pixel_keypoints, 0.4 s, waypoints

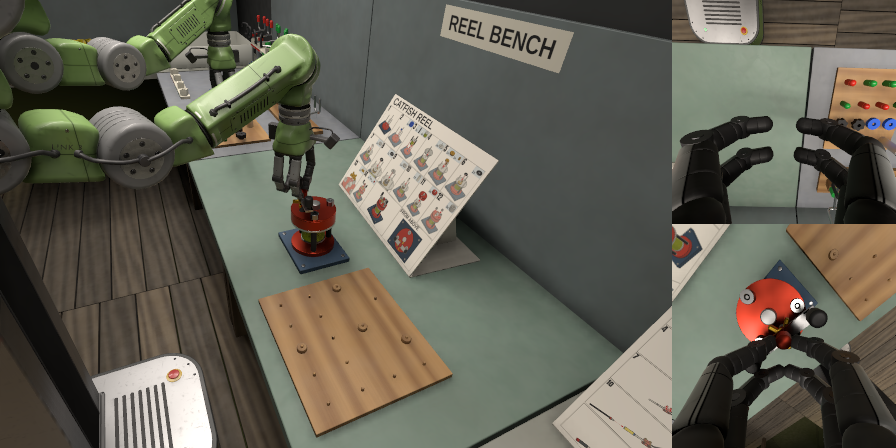R -87 -75 838, -6 82 57, -32 53 -79, 13, tips 18 -14 147, 18 14 146, -18 6 143, -18 -6 143. L -318 -355 1144, -5 82 57, -43 -54 73, 22, tips 18 19 130, 18 -19 131, -18 -19 131, -18 19 131. Base. Camera 588, 6 -82 -57

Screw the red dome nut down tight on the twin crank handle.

R465362514469441501460442525t500510496i500487495m500496498r500505498 L385249500388312497391317503t500500500i500500500m500500500r500500500 B500500500
